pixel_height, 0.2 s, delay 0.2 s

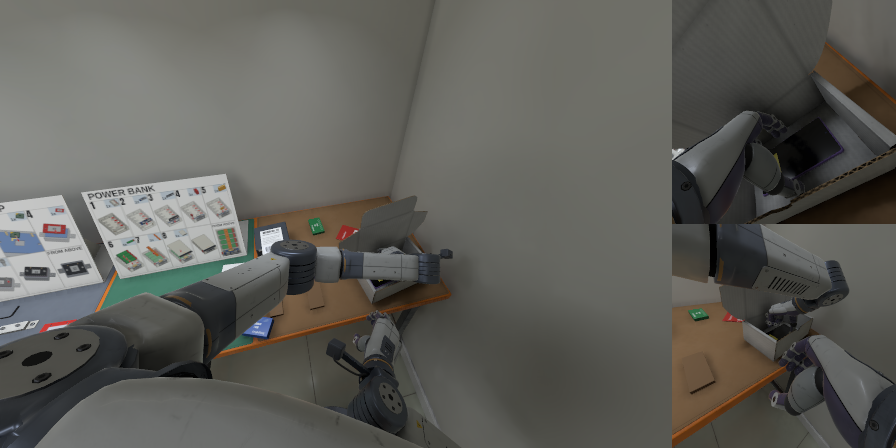R 73 591 200, -26 86 45, 68 -17 71, 40, tips 15 20 124, 21 74 125, 4 74 125, -12 75 122, -27 77 109. L 185 661 417, -3 100 6, 41 7 -91, 80, tips 15 1 125, 24 -94 126, 6 -94 126, -10 -40 65, -21 -39 59. Base. Camera 693, 0 72 69, 100 0 0

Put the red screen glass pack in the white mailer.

R364328101500500500499t500500500i500500500m500500500r500500500l500500500 L391258096500501500504t500504500i500496500m500496500r500500500l501501500 B500500500
